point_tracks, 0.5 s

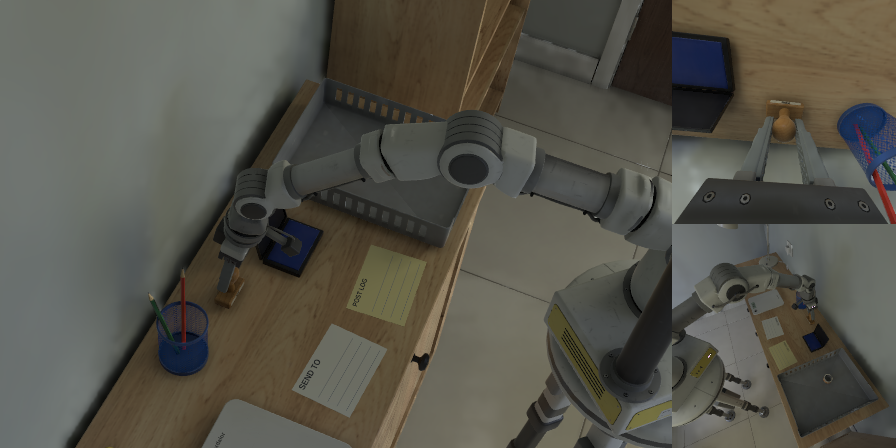R -181 88 1888, -25 55 80, -37 71 -60, 30. Camera 2391, 9 -62 -78
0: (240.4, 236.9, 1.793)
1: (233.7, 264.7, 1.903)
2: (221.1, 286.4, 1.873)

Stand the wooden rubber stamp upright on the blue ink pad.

0: (248.9, 224.8, 1.774)
1: (238.0, 260.0, 1.875)
2: (232.9, 268.8, 1.863)
